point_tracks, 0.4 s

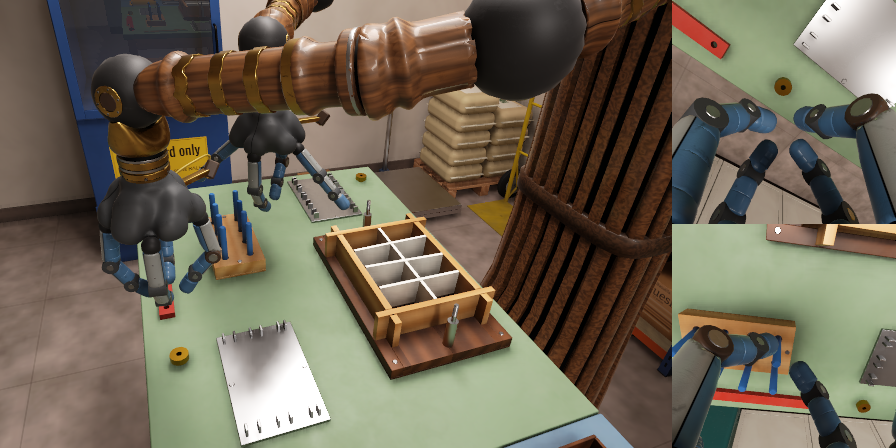R -126 -51 944, -4 84 54, -30 50 -81, 23, tips 0 -21 179, 146 0 158, 0 21 179, -146 0 157. L -244 89 713, -4 85 53, 97 -9 21, 29, tips 0 26 176, 23 0 175, 0 -23 175, -21 0 175. Base. Camera 1475, 5 -84 -53
0: (266.8, 137.3, 0.880)
1: (273.5, 191.2, 0.962)
2: (264.3, 201.6, 0.927)
3: (0.000, -0.021, 0.179)
4: (0.146, 0.000, 0.158)
5: (0.000, 0.021, 0.179)
6: (-0.146, 0.000, 0.157)
10: (152.5, 213.2, 0.649)
11: (183.3, 282.6, 0.719)
12: (147.5, 286.4, 0.708)
13: (0.000, 0.026, 0.176)
14: (0.023, 0.000, 0.175)
15: (0.000, -0.023, 0.175)
16: (-0.021, 0.000, 0.175)
base: (0.000, 0.000, 0.000)

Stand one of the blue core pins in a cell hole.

0: (243.0, 147.6, 0.881)
1: (252.6, 200.8, 0.962)
2: (240.2, 211.0, 0.929)
3: (0.000, -0.022, 0.179)
6: (-0.146, 0.000, 0.158)
10: (152.4, 213.4, 0.649)
11: (187.6, 282.4, 0.720)
12: (143.0, 287.1, 0.707)
13: (0.000, 0.030, 0.179)
14: (0.031, 0.000, 0.179)
15: (0.000, -0.031, 0.179)
16: (-0.030, 0.000, 0.179)
